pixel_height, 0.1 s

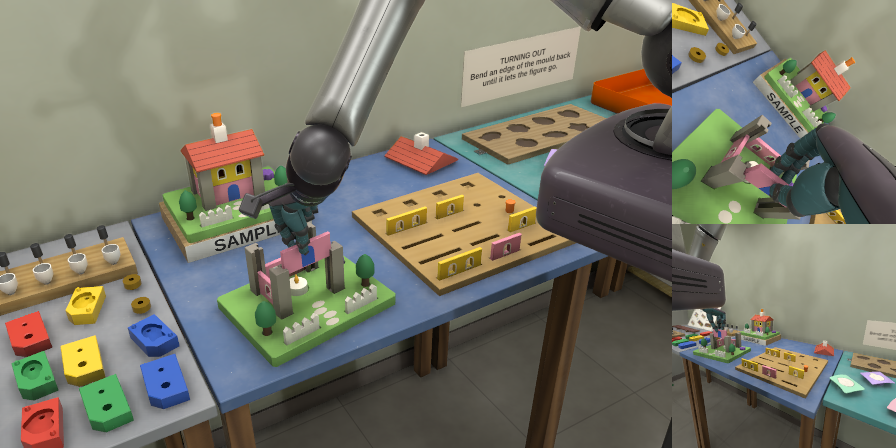R -82 546 835, 14 98 11, -57 -1 82, 4, tips 15 37 125, 24 55 126, 6 56 125, -10 41 59, -21 40 54. Base. Camera 671, -2 52 85, 100 4 0

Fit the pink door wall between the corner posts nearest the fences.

R299256099500499501496t502508498i499495498m500496498r500500500l500500500 B500500500
